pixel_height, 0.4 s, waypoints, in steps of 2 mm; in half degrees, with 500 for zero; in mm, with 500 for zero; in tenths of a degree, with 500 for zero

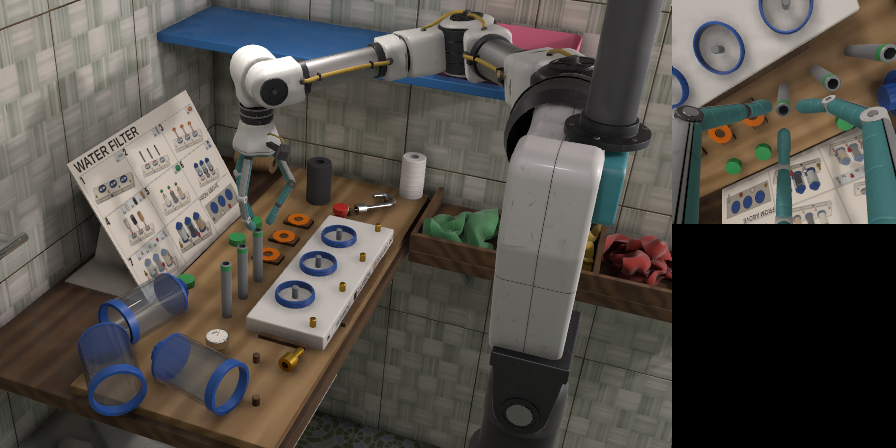R -113 766 1341, 1 100 0, -99 1 -16, 31, tips 0 -21 199, 19 11 199, -19 11 199. Base. Camera 1702, 2 50 87, 100 -5 0

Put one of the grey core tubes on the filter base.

R257233452500500500501t500500500i501500500m499500500
